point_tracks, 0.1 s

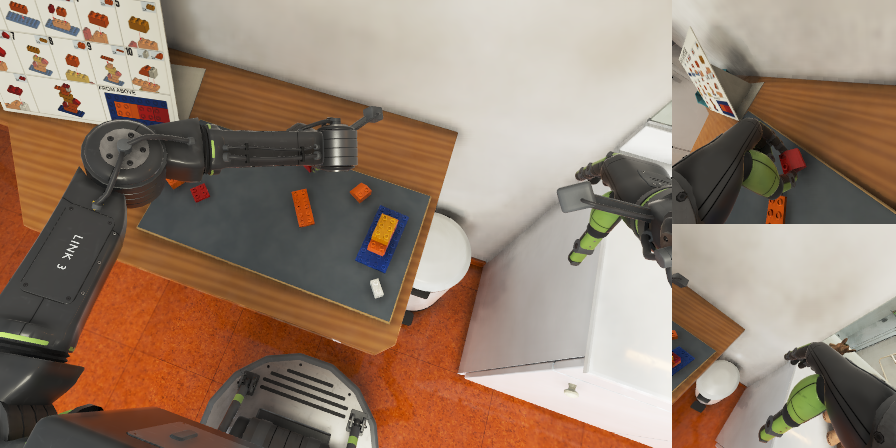R 312 -13 540, 0 36 93, 32 -88 34, 96, tips 15 -12 123, 21 106 124, 4 106 125, -13 107 122, -28 104 102. L -57 -129 874, 0 36 93, 67 69 -27, 14, tips 16 -27 124, 15 -68 125, 6 -43 70, -10 -41 63, -21 -40 57. Base. Camera 1563, 0 -36 -93
0: (646.2, 167.0, 0.428)
1: (576.1, 254.9, 0.520)
2: (586.9, 174.3, 0.560)
3: (0.015, -0.012, 0.123)
4: (0.021, 0.106, 0.124)
5: (0.004, 0.106, 0.125)
6: (-0.013, 0.107, 0.122)
7: (-0.028, 0.104, 0.102)
10: (302.6, 126.5, 0.761)
11: (312.4, 165.4, 0.869)
12: (301.7, 154.5, 0.878)
13: (0.016, -0.027, 0.124)
14: (0.015, -0.068, 0.125)
15: (0.006, -0.043, 0.070)
16: (-0.010, -0.041, 0.063)
17: (-0.021, -0.040, 0.057)
base: (0.000, 0.000, 0.000)

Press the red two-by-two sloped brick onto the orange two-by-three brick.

0: (646.3, 167.0, 0.428)
1: (576.3, 254.9, 0.520)
2: (587.0, 174.4, 0.560)
10: (302.0, 121.4, 0.748)
11: (309.8, 159.3, 0.857)
12: (303.3, 152.8, 0.862)
13: (0.017, -0.043, 0.120)
14: (0.017, -0.053, 0.120)
15: (0.006, -0.043, 0.067)
16: (-0.010, -0.041, 0.061)
17: (-0.021, -0.040, 0.055)
